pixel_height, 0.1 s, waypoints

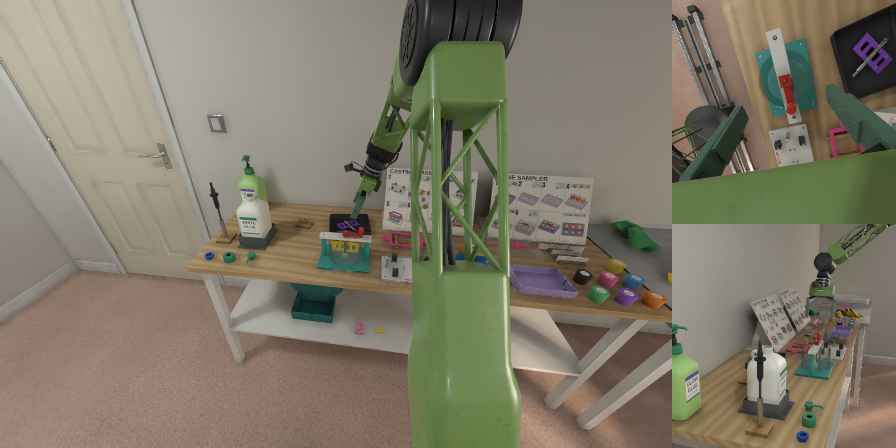R 73 465 829, -32 95 5, 14 0 99, 104. Base. Head -12 33. Camera 718, 0 54 84, 100 0 0

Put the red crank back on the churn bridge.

R354207252500500501500 B500500500 E505500
